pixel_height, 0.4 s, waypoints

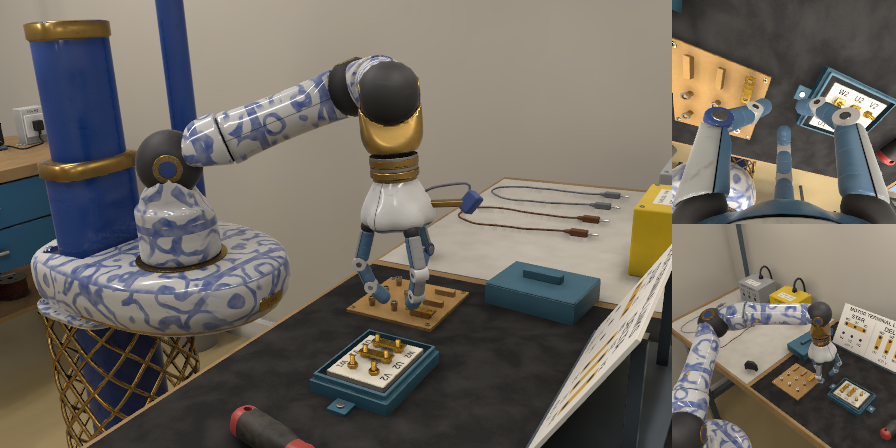R 69 337 751, 5 100 -4, -66 0 -75, 33, tips 0 -25 147, 21 12 146, -22 12 147. Base. Camera 402, -2 31 95, 100 5 0

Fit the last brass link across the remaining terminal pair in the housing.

R417288049504485506500i500500501m500500500 B500500500
